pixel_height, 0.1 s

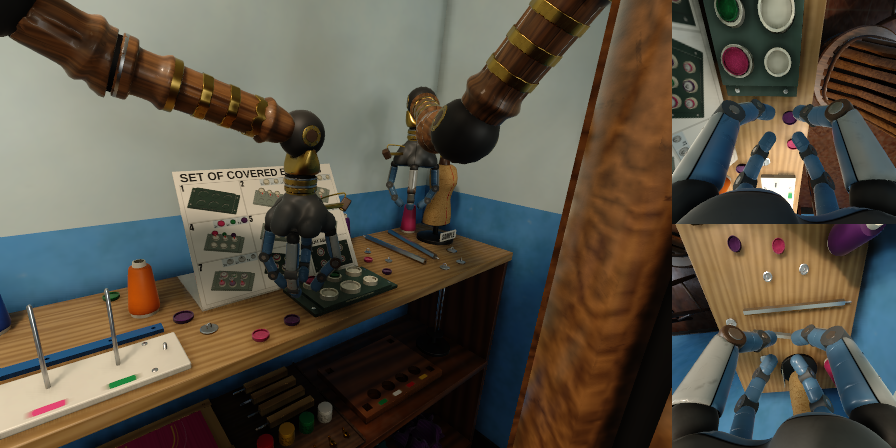R 233 232 1026, 0 100 0, 23 0 97, 36, tips 0 -28 179, 28 0 179, 0 28 179, -28 0 179. L -59 313 634, 0 100 1, 99 0 -11, 43, tips 0 31 179, 31 0 179, 0 -31 179, -31 0 179. Base. Camera 392, 1 29 96, 100 -4 0

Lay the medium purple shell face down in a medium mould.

R410201160500500500501t500500500i500500500m500500500r500500500 L290285082499500500499t500499500i500500500m500501500r501500500 B500500500
